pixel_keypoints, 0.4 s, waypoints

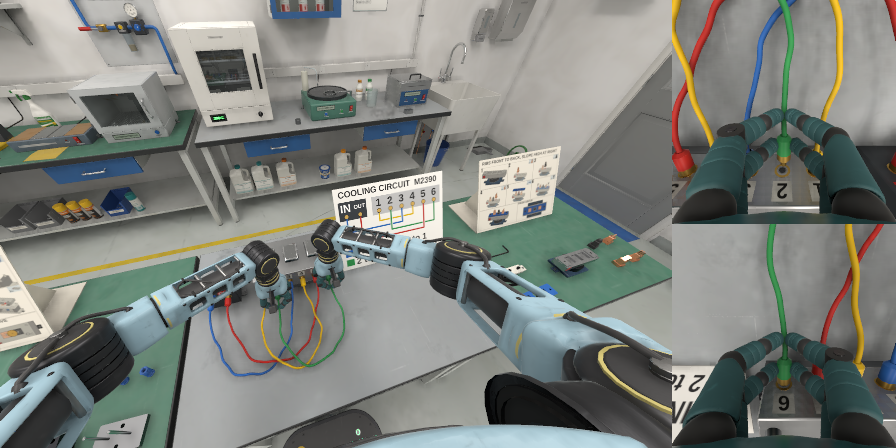R -21 187 739, 1 71 71, -95 22 -21, 1, tips 19 -8 132, 19 9 131, -19 13 130, -19 -13 130. L -179 236 691, 0 70 71, -96 20 -19, 0, tips 19 8 132, 19 -8 132, -19 -13 131, -19 13 131. Base. Camera 715, 0 -70 -71

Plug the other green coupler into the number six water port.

R491546512494578510491579513t500528481i500462471m500464475r500537475 L433582502440613503444611500t500472482i500540470m500538474r500462473 B500500500
